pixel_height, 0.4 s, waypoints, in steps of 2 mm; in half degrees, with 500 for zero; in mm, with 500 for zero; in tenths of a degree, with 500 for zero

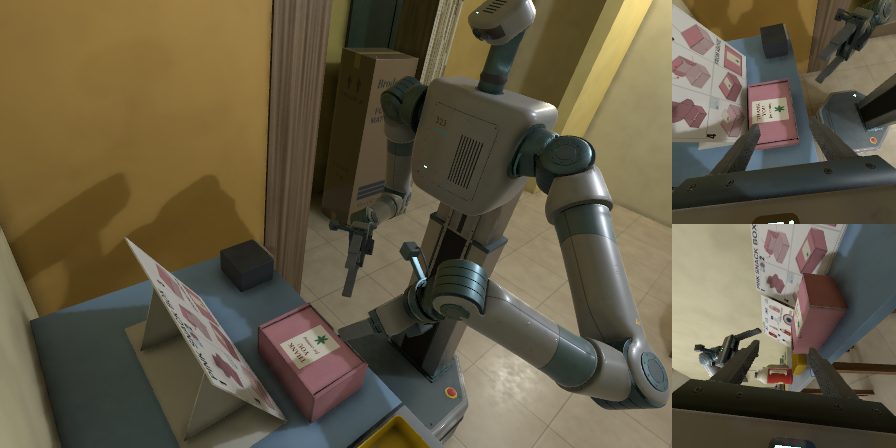R 120 651 742, -20 8 -98, 7 100 6, 90. L 132 569 523, -36 82 44, 78 1 63, 90. Base. Camera 1595, 7 55 83, 99 -13 0

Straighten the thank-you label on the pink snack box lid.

R349271478499500500500 L370321521500500500500 B500500500
